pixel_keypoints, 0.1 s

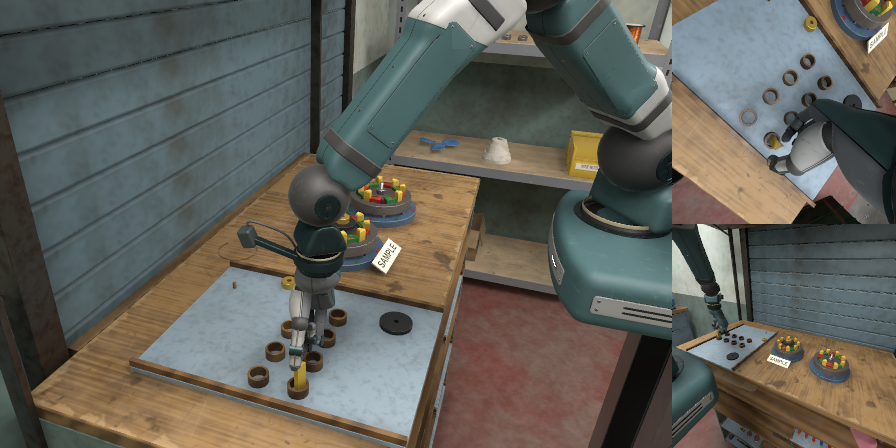R -49 185 734, -18 97 -15, 19 19 96, 10, tips 15 27 124, 18 60 108, 7 43 74. Base. Camera 571, 3 -89 -46

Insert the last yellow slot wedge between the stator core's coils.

R478586507459715504466712510t500500500i500500500m500500500 B500500500
